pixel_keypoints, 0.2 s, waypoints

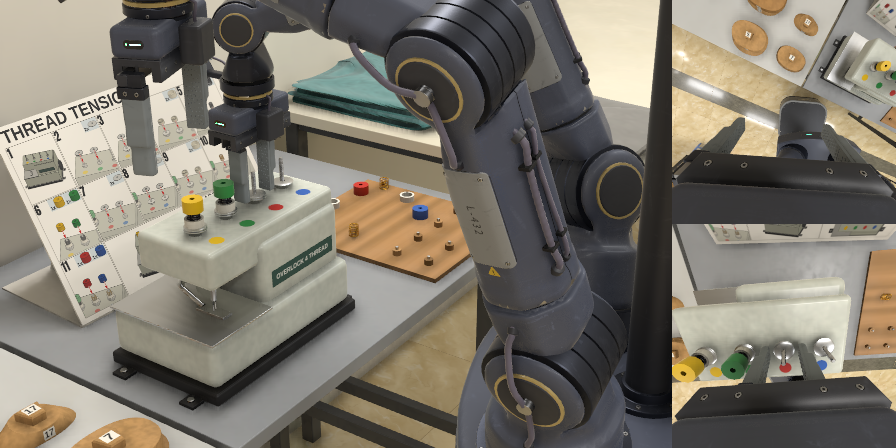R -108 -50 1486, 3 90 43, 59 -37 72, 40. L -154 -81 1051, 3 90 43, 28 -42 86, 110. Base. Camera 808, -3 -90 -43

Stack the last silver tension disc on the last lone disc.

R412309498403449498432426498 L324182500 B500501500
